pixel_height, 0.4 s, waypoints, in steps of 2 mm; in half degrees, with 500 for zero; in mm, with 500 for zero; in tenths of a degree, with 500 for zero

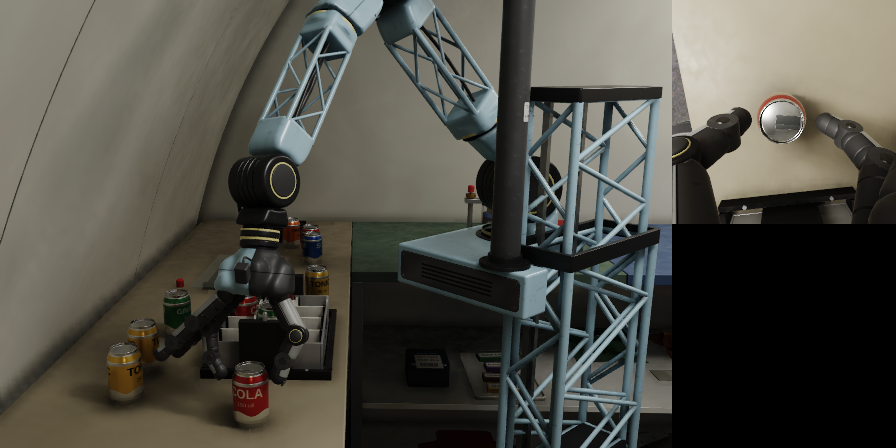R -127 426 949, -7 95 -30, -99 -2 17, 66, tips 0 -46 176, 30 125 156, 0 43 178, -30 125 157. Base. Camera 1362, 0 22 98, 100 0 0

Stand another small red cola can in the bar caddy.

R247360473533502496487t500506499i500497503m500491499r500497502 B500500500
